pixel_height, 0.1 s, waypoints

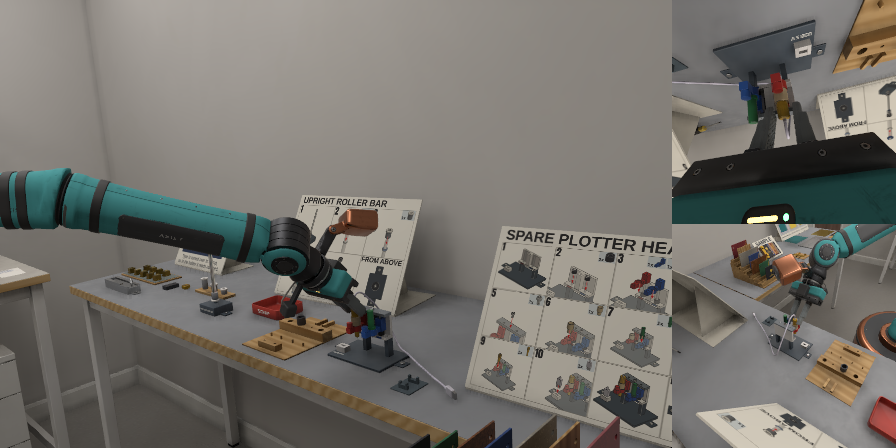R 6 381 1142, 50 71 50, -70 0 71, 24. Camera 491, -1 18 98, 100 8 0

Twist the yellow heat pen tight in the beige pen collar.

R352306112473500527500
